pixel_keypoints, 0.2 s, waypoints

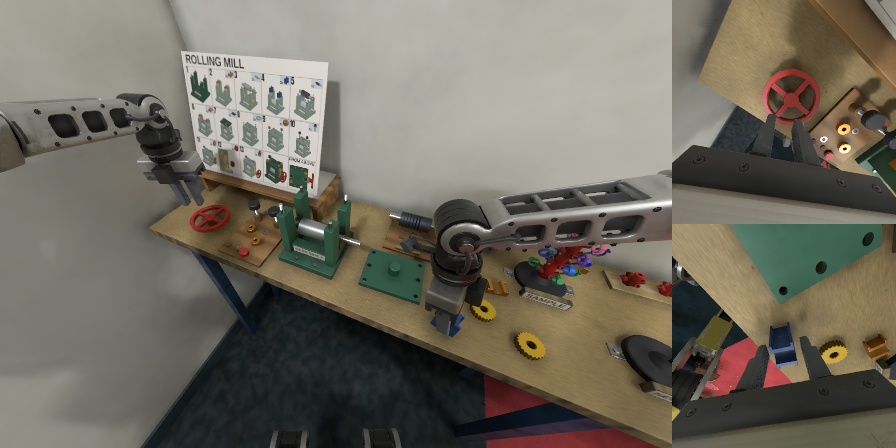R 210 172 420, 20 81 56, 62 -55 57, 44. L -363 -60 567, 0 72 69, 100 -1 0, 24. Base. Camera 1292, 0 -72 -70

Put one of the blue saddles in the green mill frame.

R616570501606648518614623486 B500500500
